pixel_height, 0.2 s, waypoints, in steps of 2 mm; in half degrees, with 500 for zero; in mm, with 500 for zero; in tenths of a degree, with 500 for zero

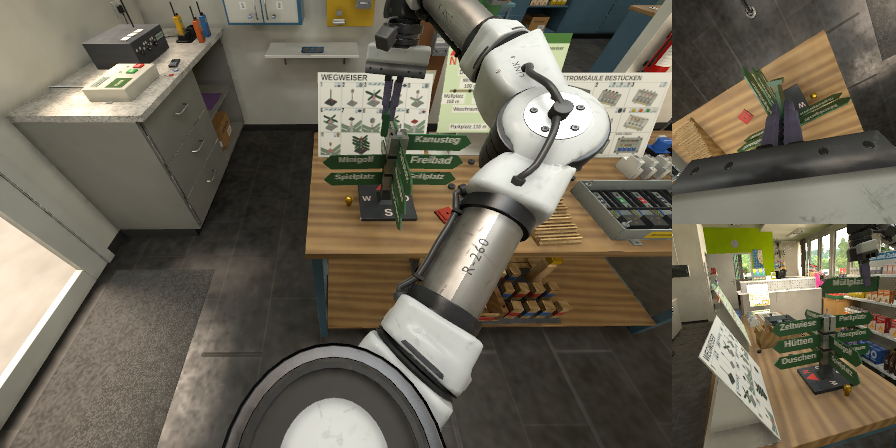R 110 274 537, -5 98 -20, -96 0 27, 3. Base. Camera 1463, 0 76 65, 100 0 0

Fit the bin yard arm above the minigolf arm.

R385109597501538500497 B500500500
